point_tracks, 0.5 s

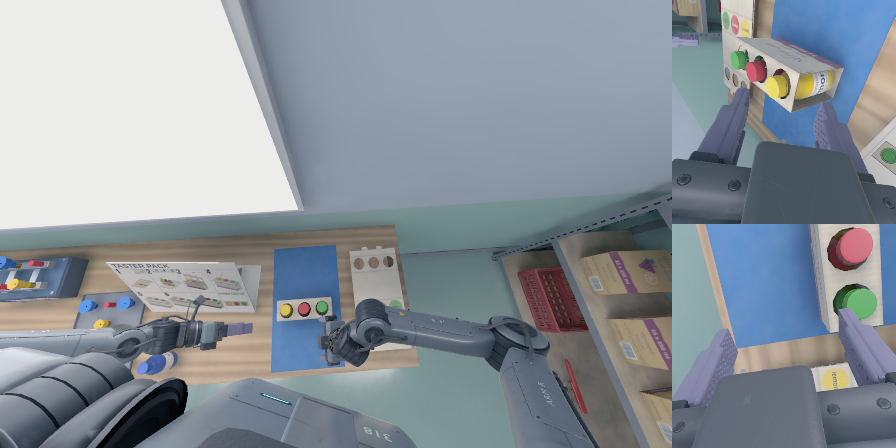R -35 352 694, -34 36 87, -7 -93 36, 94. L -288 326 703, 77 18 62, -64 29 71, 60. Base. Head 15 69. Camera 970, 0 -36 -93
0: (337.4, 340.2, 0.590)
1: (324.8, 357.5, 0.674)
2: (322.7, 316.7, 0.715)
10: (199.6, 331.3, 0.629)
11: (238.8, 326.3, 0.731)
12: (247.8, 327.3, 0.674)
base: (0.000, 0.000, 0.000)
head: (0.269, 1.201)

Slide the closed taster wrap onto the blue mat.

0: (340.0, 345.0, 0.581)
1: (327.0, 362.1, 0.665)
2: (324.7, 320.4, 0.706)
10: (199.6, 331.3, 0.629)
11: (238.9, 326.3, 0.731)
12: (247.8, 327.3, 0.674)
head: (0.271, 1.200)
